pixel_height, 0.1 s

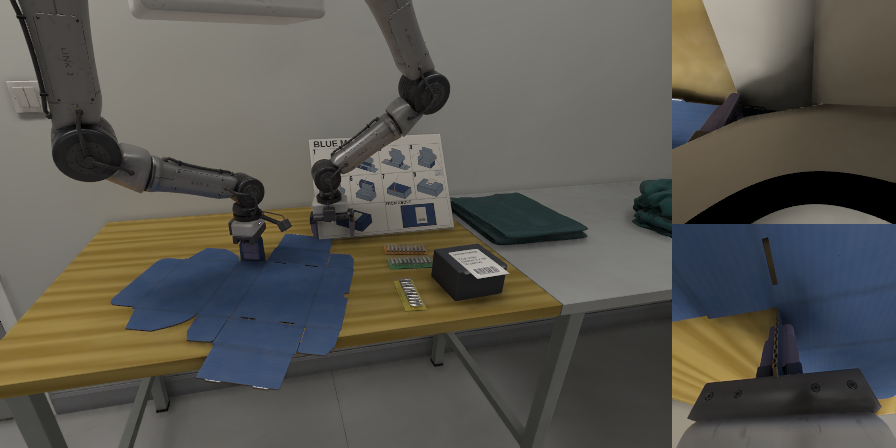R -219 454 854, 1 100 1, -15 1 -99, 2. L -9 450 981, 12 99 9, 99 -11 -9, 94. Base. Camera 480, 0 40 92, 100 1 0

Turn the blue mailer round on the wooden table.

R242260016494499509498 L340231024500501501500 B500500500
